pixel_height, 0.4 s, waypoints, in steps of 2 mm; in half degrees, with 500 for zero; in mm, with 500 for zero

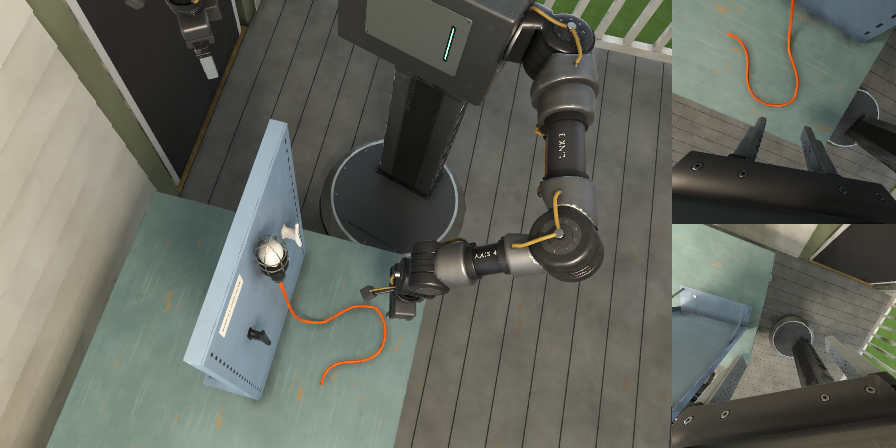R -239 878 691, 1 100 5, -27 -5 96, 110. L 130 1277 303, -15 99 1, 5 0 100, 49. Camera 2233, 0 93 36, 100 0 0

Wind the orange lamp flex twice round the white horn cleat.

R204044678 L375306393501542506500
